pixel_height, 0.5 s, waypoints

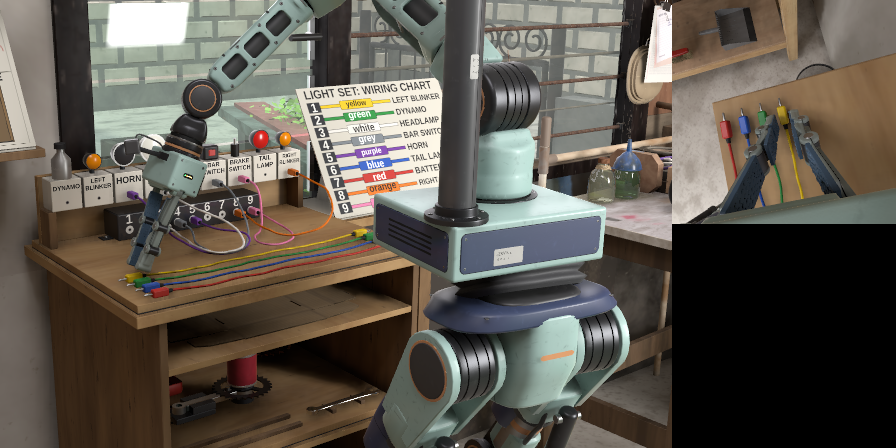R -318 475 1537, -34 91 -25, -61 -1 79, 19. Camera 530, 0 26 97, 100 -1 0

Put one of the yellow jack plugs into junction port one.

R137264041500500500481
